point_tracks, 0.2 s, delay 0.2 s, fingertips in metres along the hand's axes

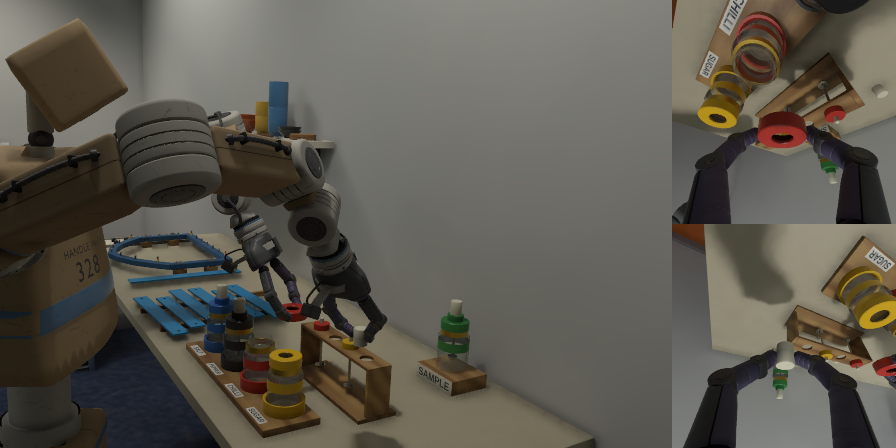R 37 168 964, 28 77 57, -80 -15 59, 15, tips 0 -14 145, 0 17 146. L -82 157 1159, 46 88 3, 25 -16 96, 47, tips 0 30 145, 0 -34 146. Base. Camera 527, 4 -98 -18
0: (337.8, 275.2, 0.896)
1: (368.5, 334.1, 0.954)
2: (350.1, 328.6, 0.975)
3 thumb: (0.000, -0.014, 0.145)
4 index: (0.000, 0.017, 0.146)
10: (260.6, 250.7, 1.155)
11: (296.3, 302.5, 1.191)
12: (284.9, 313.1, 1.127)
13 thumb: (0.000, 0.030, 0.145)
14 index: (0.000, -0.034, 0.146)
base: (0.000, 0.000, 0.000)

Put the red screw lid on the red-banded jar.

0: (337.4, 274.6, 0.897)
1: (364.3, 332.3, 0.960)
2: (353.6, 329.1, 0.972)
3 thumb: (0.000, 0.020, 0.124)
4 index: (0.000, -0.033, 0.107)
10: (260.3, 250.5, 1.157)
11: (294.9, 303.4, 1.185)
12: (286.0, 311.6, 1.135)
13 thumb: (0.000, -0.013, 0.123)
14 index: (0.000, 0.028, 0.104)
base: (0.000, -0.010, -0.006)
